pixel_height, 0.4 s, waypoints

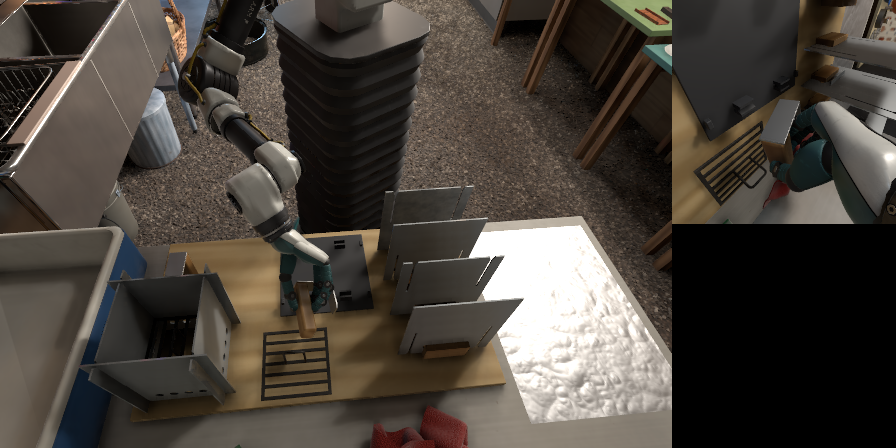R -60 617 310, -4 62 -79, 91 35 23, 18, tips 15 31 124, 20 64 126, 4 64 125, -13 60 122, -27 60 109. Base. Camera 710, 0 78 63, 100 0 0

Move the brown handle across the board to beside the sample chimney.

R261268100480485551485t500529488i499481493m500491497r500496499l500500500 B500500500
